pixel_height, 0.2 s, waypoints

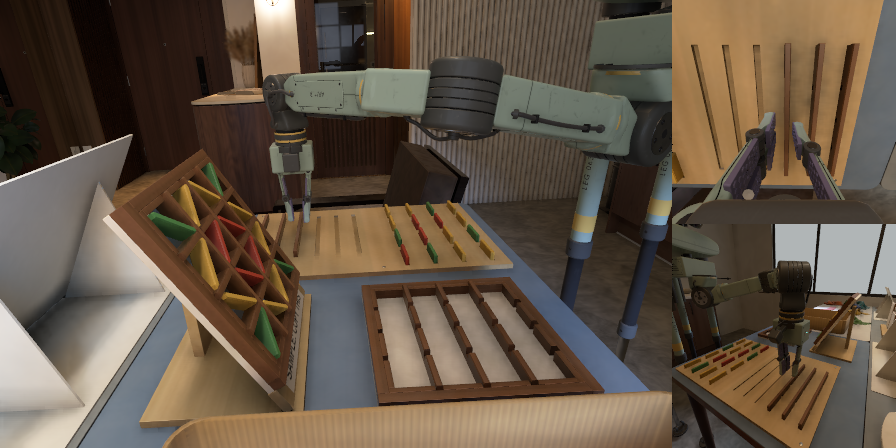R -97 297 804, 1 100 0, -100 1 -2, 21. Base. Camera 354, -2 38 92, 100 5 0

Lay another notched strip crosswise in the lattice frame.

R296214048500500501500 B500500500
